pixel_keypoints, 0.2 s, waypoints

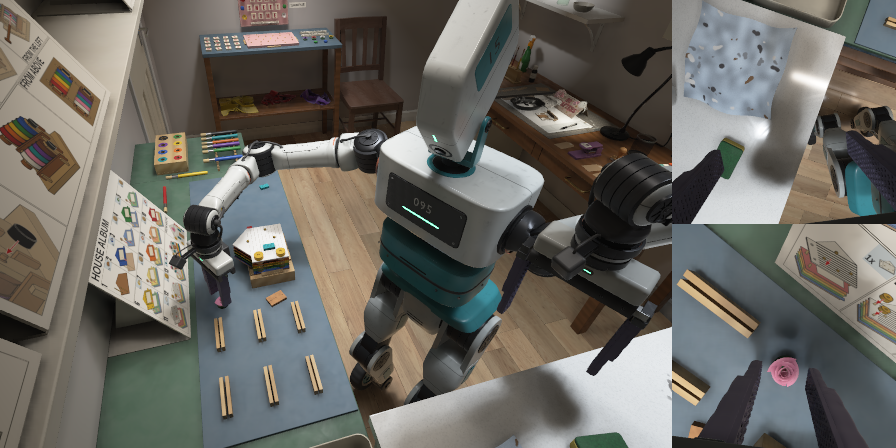R -305 186 1087, -3 76 66, -73 -46 51, 46. L 311 159 607, -3 76 65, -68 -49 54, 128. Base. Camera 912, 3 -76 -65

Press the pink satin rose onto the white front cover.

R376557501391616501377594501 L743578500 B500500500
